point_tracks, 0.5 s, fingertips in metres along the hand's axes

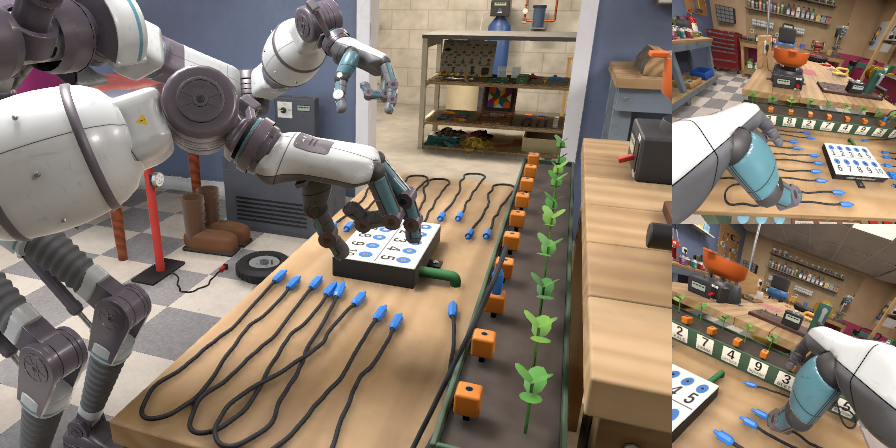R 47 17 716, 40 80 45, 89 -21 -40, 50, tips 21 10 153, 21 106 154, 9 55 92. L 61 -243 1200, -6 95 -31, -99 -3 10, 50, tips 22 -10 153, 21 -106 155, 9 -54 93. Base. Camera 409, 0 -93 -37
0: (334.6, 153.3, 0.662)
1: (347.7, 242.8, 0.730)
2: (400.2, 231.3, 0.702)
3 thumb: (0.021, 0.010, 0.153)
4 index: (0.021, 0.106, 0.154)
5 middle: (0.009, 0.055, 0.092)
10: (367.5, 53.9, 1.238)
11: (347.9, 104.0, 1.204)
12: (381.9, 104.4, 1.197)
13 thumb: (0.022, -0.010, 0.153)
14 index: (0.021, -0.106, 0.155)
15 middle: (0.009, -0.054, 0.093)
base: (0.000, 0.000, 0.000)

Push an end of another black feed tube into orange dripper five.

0: (325.3, 175.1, 0.659)
1: (337.6, 244.9, 0.752)
2: (385.6, 250.2, 0.712)
4 index: (0.021, 0.105, 0.154)
5 middle: (0.009, 0.055, 0.093)
10: (367.7, 54.0, 1.237)
11: (348.0, 104.1, 1.204)
12: (382.0, 104.5, 1.196)
